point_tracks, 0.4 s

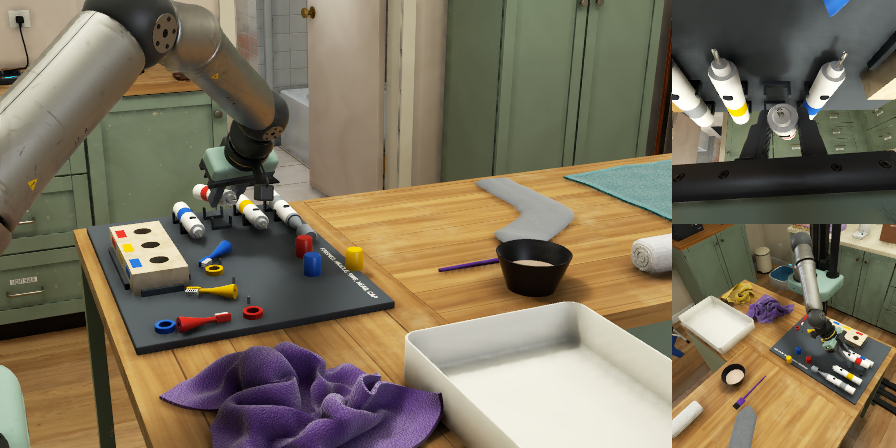R -187 -45 1437, -36 52 78, -84 18 -51, 26. Base. Camera 524, 0 -94 -34
0: (242.6, 154.2, 1.344)
1: (235.3, 193.8, 1.449)
2: (210.3, 198.3, 1.426)
base: (0.000, 0.000, 0.000)

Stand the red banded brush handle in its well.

0: (234.6, 120.9, 1.342)
1: (220.2, 176.2, 1.424)
2: (209.7, 178.9, 1.410)
